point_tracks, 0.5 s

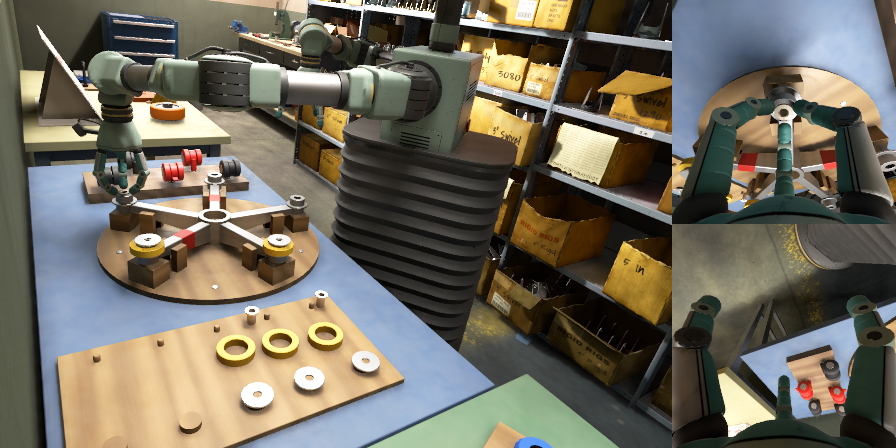R -97 -338 1459, -12 90 42, -37 35 -86, 142, tips 0 -82 147, 71 41 147, -71 41 147. L -469 -82 1024, -12 90 42, -37 -43 82, 26, tips 0 21 146, 18 -10 146, -19 -10 146. Base. Camera 523, 12 -90 -42
0: (307.8, 75.8, 1.409)
1: (314.8, 111.5, 1.529)
2: (292.5, 119.4, 1.390)
3: (0.000, -0.082, 0.147)
4: (0.071, 0.041, 0.147)
5: (-0.071, 0.041, 0.147)
10: (118.0, 132.5, 0.974)
11: (122.4, 182.1, 1.043)
12: (122.2, 189.8, 1.005)
13: (0.000, 0.021, 0.146)
14: (0.018, -0.010, 0.146)
15: (-0.019, -0.010, 0.146)
base: (0.000, 0.000, 0.000)

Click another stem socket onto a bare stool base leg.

0: (307.9, 75.8, 1.409)
1: (314.8, 111.5, 1.529)
2: (292.6, 119.4, 1.390)
10: (117.9, 130.1, 0.971)
11: (122.3, 180.6, 1.037)
12: (122.1, 187.1, 1.005)
13: (0.000, 0.018, 0.146)
14: (0.015, -0.009, 0.146)
15: (-0.015, -0.009, 0.146)
